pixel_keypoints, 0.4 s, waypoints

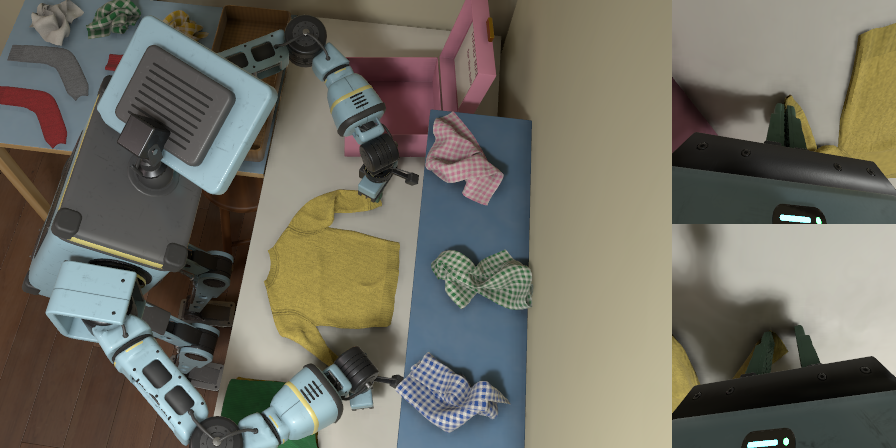R 59 378 1600, 9 42 90, 10 90 -43, 30. L 104 -71 1791, 3 43 90, -53 77 -35, 3. Base. Camera 2399, -1 -44 -90

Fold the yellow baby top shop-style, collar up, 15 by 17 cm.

R522734497525734497529767497 L542398495540443494543428496 B500500500
